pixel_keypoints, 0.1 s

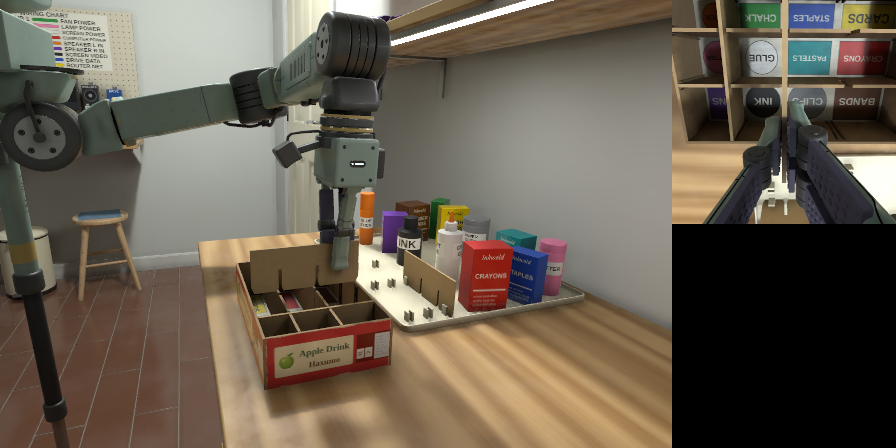R 3 39 541, -6 97 25, -33 -26 91, 2. Base. Camera 1082, 2 -97 -26

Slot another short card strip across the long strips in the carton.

R507410503503555507498547499 B500500500
